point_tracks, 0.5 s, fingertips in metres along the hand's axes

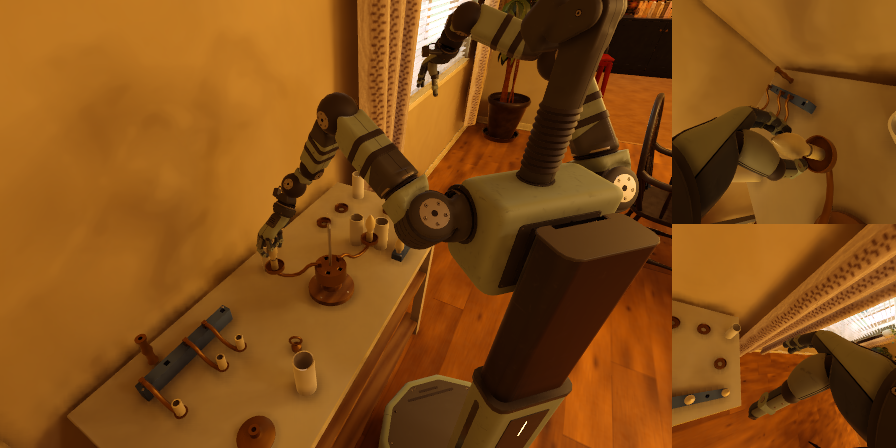R 275 -406 1052, 2 80 60, -25 -58 78, 81, tips 13 -11 103, 20 89 104, 5 90 105, -9 34 55. L -188 73 1035, 3 81 59, 68 -44 58, 39, tips 13 -13 104, 20 -65 106, 6 -65 105, -8 -34 55. Base. Camera 1642, -2 -80 -60
0: (432.4, 43.1, 0.980)
1: (434.6, 92.2, 1.013)
2: (419.4, 83.0, 1.091)
3 thumb: (0.013, -0.011, 0.103)
4 index: (0.020, 0.089, 0.104)
5 middle: (0.005, 0.090, 0.105)
6 ring: (-0.009, 0.034, 0.055)
10: (265.3, 214.3, 0.964)
11: (279.0, 243.0, 1.052)
12: (263.1, 252.8, 1.018)
13 thumb: (0.013, -0.013, 0.104)
14 index: (0.020, -0.065, 0.106)
15 middle: (0.006, -0.065, 0.105)
16 ring: (-0.008, -0.034, 0.055)
base: (0.000, 0.000, 0.000)

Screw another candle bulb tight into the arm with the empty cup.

0: (432.2, 43.2, 0.981)
1: (434.4, 92.3, 1.013)
2: (419.3, 83.1, 1.092)
3 thumb: (0.013, -0.010, 0.103)
5 middle: (0.006, 0.090, 0.105)
6 ring: (-0.009, 0.034, 0.056)
10: (265.8, 215.3, 0.966)
11: (273.3, 242.3, 1.061)
12: (269.6, 255.3, 1.013)
14 index: (0.020, -0.066, 0.106)
15 middle: (0.005, -0.064, 0.105)
